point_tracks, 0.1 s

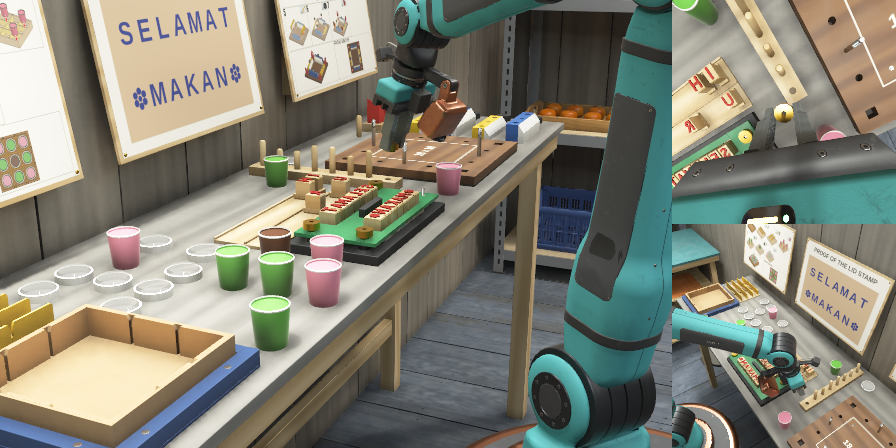R 102 -148 1594, -20 84 50, 70 -23 67, 25. Camera 455, -1 -95 -31
0: (407.9, 79.1, 1.534)
1: (383.3, 142.9, 1.579)
2: (399.8, 138.7, 1.609)

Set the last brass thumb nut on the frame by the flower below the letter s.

0: (423.3, 86.8, 1.479)
1: (399.4, 152.3, 1.527)
2: (412.5, 148.8, 1.551)
